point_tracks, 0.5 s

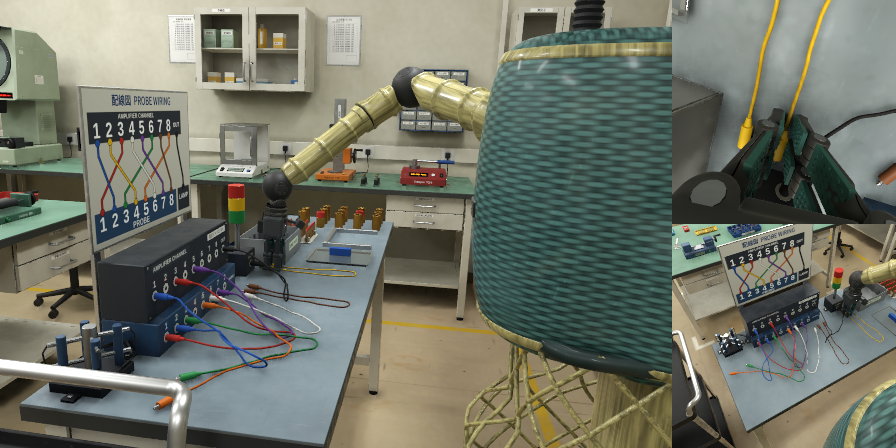R -185 117 1547, -8 97 22, -10 22 -97, 11. Base. Camera 492, 3 -97 -22
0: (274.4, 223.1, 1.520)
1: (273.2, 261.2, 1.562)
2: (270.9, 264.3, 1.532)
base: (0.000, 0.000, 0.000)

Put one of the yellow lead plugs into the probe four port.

0: (286.7, 204.1, 1.452)
1: (284.9, 245.0, 1.489)
2: (283.5, 246.8, 1.469)
